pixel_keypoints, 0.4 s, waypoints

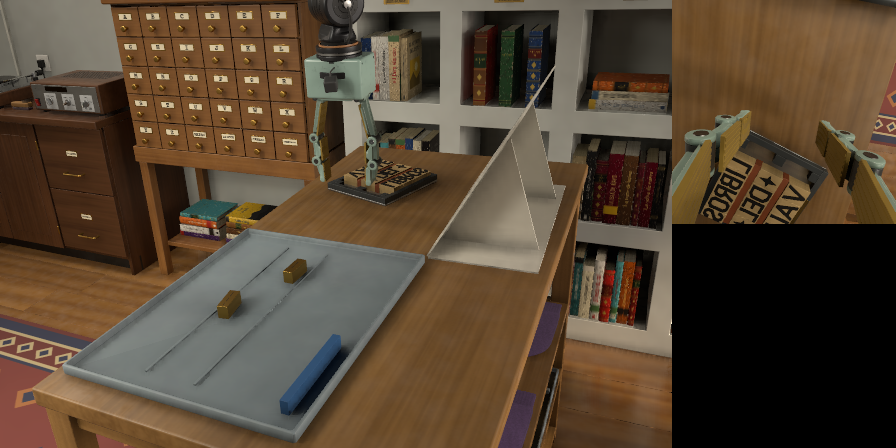R 24 -111 1349, 7 90 42, -92 -10 38, 89. Camera 533, -6 -91 -41

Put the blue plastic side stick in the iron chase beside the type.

R500360412548449423461451406
